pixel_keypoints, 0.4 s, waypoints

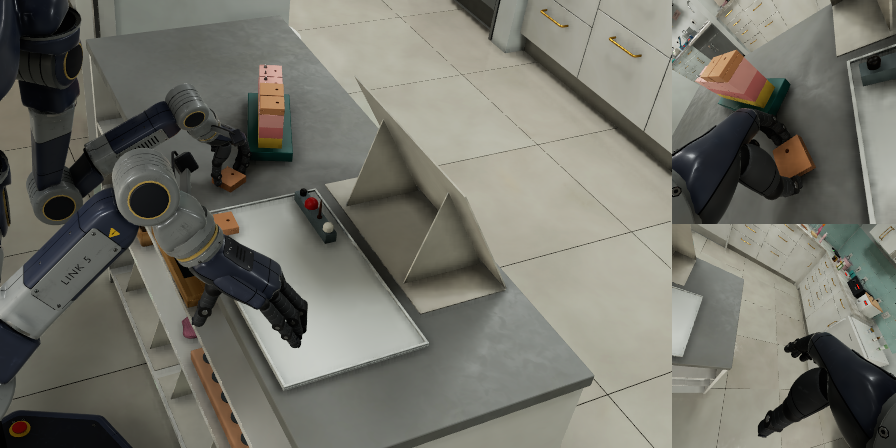R -109 119 1098, -9 77 63, 100 7 6, 96, tips 15 -12 123, 21 106 124, 4 106 125, -13 107 122, -28 104 102. L -226 -109 1899, -10 78 62, -56 47 -68, 53, tips 15 -12 125, 24 -80 126, 6 -80 125, -10 -40 66, -22 -39 59. Base. Camera 1151, 9 -77 -63

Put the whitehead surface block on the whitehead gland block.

L394357503385436507401419499t502467493i498516498m499516496r500500497l501500497 B500500500
